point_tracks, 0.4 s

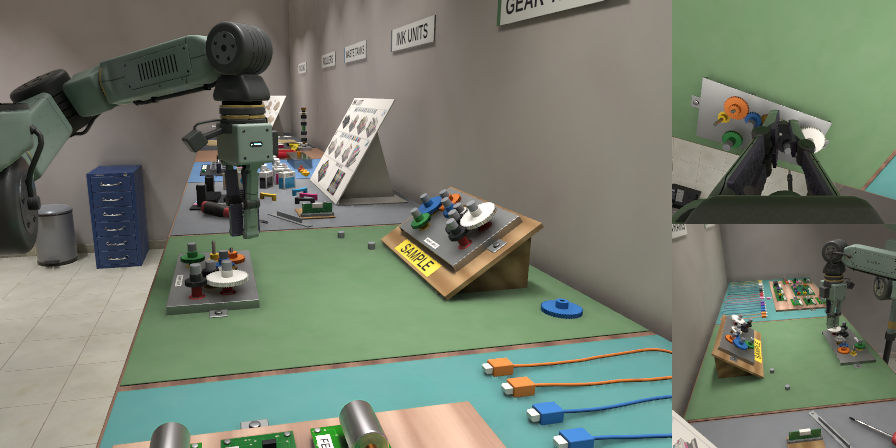R -130 1 803, 1 97 23, 53 20 -83, 11. Base. Camera 1102, 0 -97 -23
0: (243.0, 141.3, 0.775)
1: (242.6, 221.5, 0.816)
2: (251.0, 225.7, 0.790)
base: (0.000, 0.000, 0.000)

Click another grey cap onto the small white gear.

0: (217.9, 149.0, 0.769)
1: (219.2, 230.4, 0.804)
2: (224.1, 233.2, 0.787)
